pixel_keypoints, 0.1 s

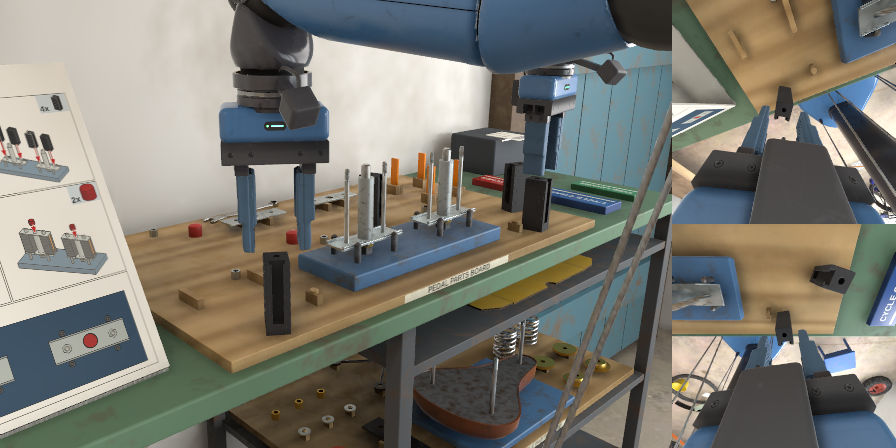R 289 -86 955, -1 96 30, 60 -23 77, 41. L -56 10 640, 0 95 30, 99 -4 14, 41. Base. Camera 311, 1 -95 -30

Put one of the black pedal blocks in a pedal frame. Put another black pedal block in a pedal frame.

R710292504 L437344506 B500500500
